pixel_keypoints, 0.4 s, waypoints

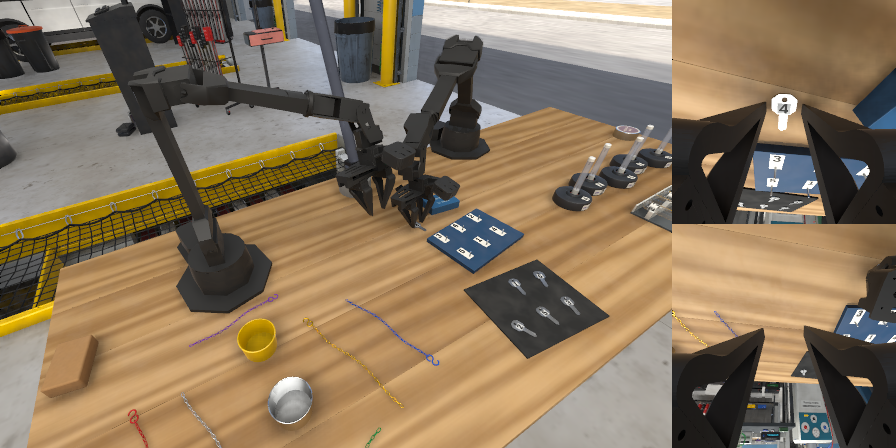R 90 -36 700, 24 88 41, 76 -44 47, 36. L 219 -6 857, 19 85 50, 77 -44 47, 32. Camera 566, -5 -77 -64

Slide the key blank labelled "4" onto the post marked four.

R529395501530483498550465503 L577434499585490497575501503
